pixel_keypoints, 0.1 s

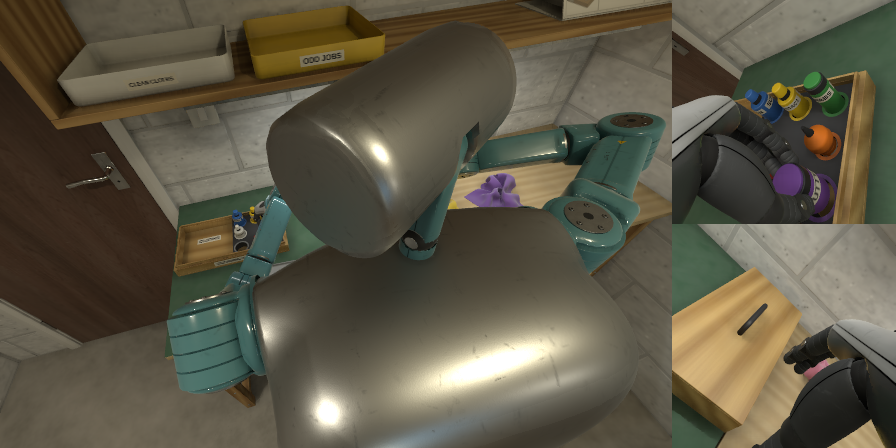R 236 -77 862, 6 66 75, -27 -71 65, 96, tips 15 -12 123, 21 106 124, 4 106 125. L -204 12 978, 5 69 72, 86 34 -38, 28, tips 15 -24 124, 22 -66 125, 4 -68 125. Base. Camera 1609, -6 -66 -75

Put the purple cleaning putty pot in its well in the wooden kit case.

R588407500 L428464500440507504431501498t501484496i499511496m500505498 B500500500
